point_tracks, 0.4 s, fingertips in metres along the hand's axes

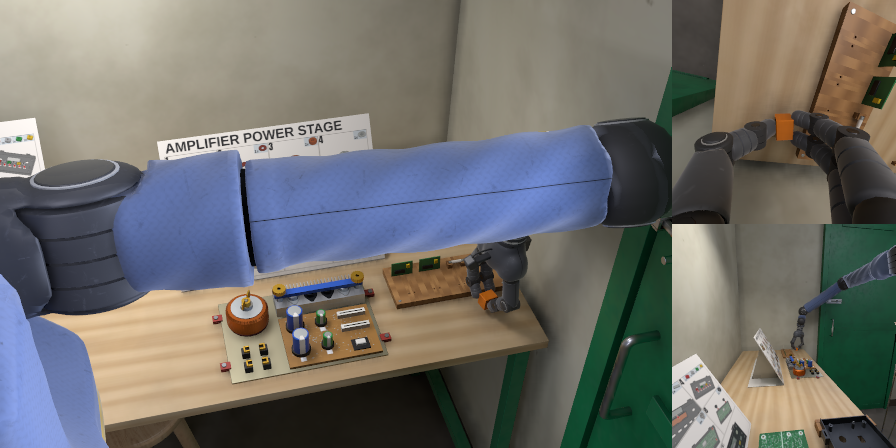R 292 136 1583, -6 65 76, -40 -71 58, 16, tips 0 -20 176, 15 18 178, -15 19 178. Base. Camera 1180, -1 -76 -65
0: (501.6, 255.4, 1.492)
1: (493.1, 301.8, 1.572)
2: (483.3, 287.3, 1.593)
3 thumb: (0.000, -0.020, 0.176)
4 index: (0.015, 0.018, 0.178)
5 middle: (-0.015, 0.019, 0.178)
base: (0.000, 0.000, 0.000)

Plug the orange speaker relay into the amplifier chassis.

0: (449.2, 263.0, 1.457)
1: (442.4, 308.2, 1.539)
2: (437.5, 299.2, 1.553)
3 thumb: (0.000, -0.004, 0.169)
4 index: (0.015, 0.006, 0.173)
5 middle: (-0.015, 0.007, 0.173)
